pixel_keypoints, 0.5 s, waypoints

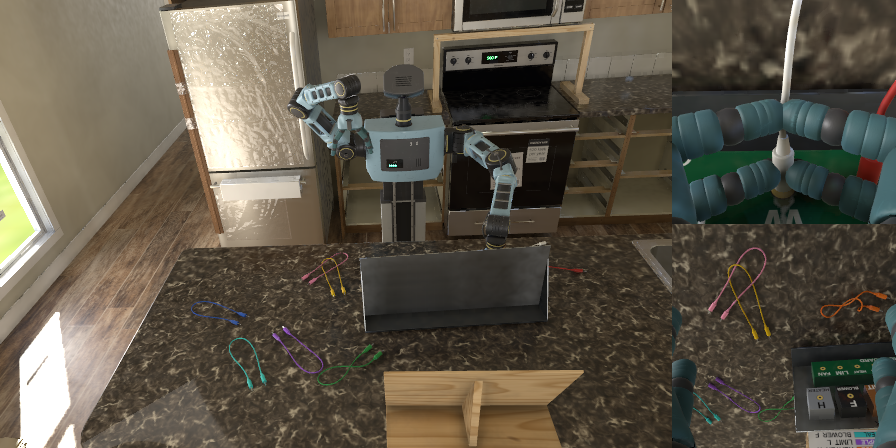R 56 -262 1686, 9 84 54, 99 -4 -10, 112, tips 19 -66 131, 19 66 131, -19 66 131, -19 -66 131. L 529 192 1630, 9 85 52, 100 -6 -7, 0, tips 19 5 108, 19 -6 107, -19 -9 106, -19 9 106. Base. Camera 1146, -8 -84 -54

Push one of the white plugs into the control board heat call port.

R512339499496389499534387499t500500500i500500500m500500500r500500500 L657542497657585497651585497t500488489i500518482m500516485r500484485 B500500499
